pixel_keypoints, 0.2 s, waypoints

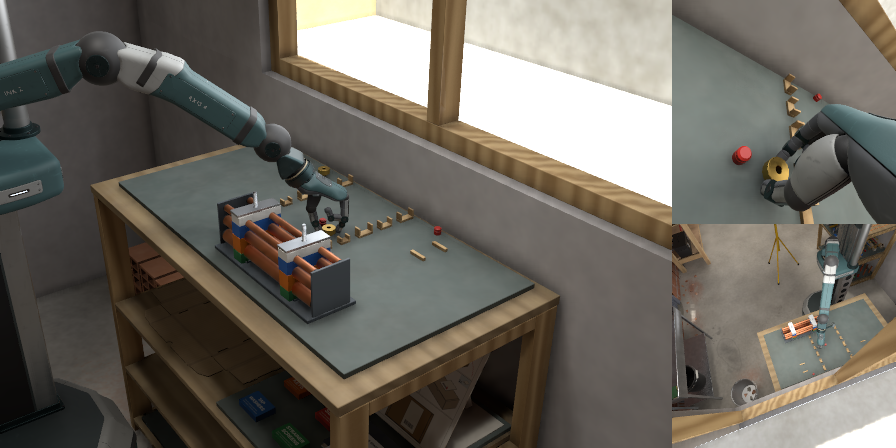R -14 8 1727, 1 88 47, 99 -5 8, 14, tips 15 25 124, 16 65 125, 6 44 72. Base. Camera 853, -1 -88 -47

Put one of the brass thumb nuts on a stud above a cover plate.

R492425499488502499498501499t501511497i501491498m500500497
